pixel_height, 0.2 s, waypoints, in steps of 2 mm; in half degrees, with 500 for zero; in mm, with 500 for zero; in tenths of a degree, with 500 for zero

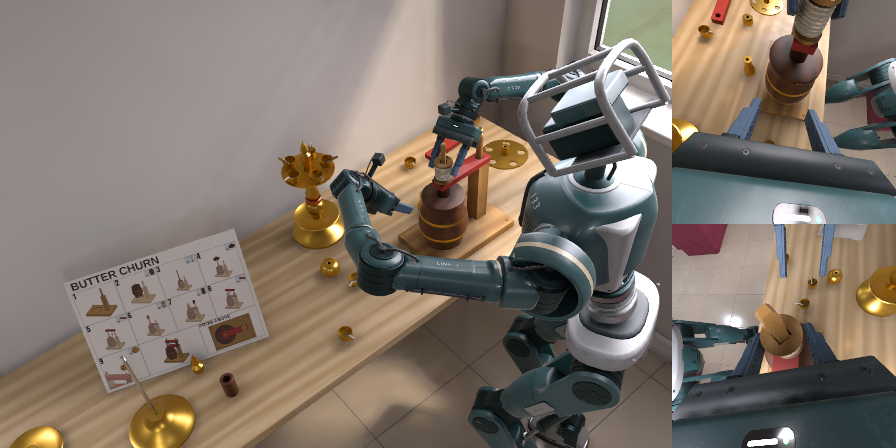R 152 1086 1291, -43 71 -56, -79 0 61, 54. L 30 1126 1217, 57 71 43, 60 0 -80, 62. Base. Camera 2141, -8 70 71, 99 11 0

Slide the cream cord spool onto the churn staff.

R443166528500500500511 L397201508500500500500 B500500500
